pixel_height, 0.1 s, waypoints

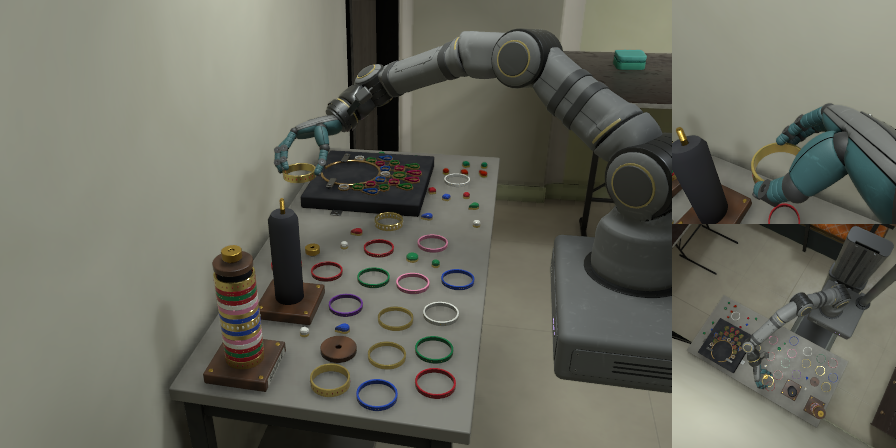R -83 505 1146, -20 67 -72, -98 -10 17, 50, tips 13 9 105, 17 66 106, 3 76 106. Base. Camera 709, -2 48 88, 100 4 0

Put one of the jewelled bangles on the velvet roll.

R292164235500484500485t500506500i500500500m500493500 B500500501
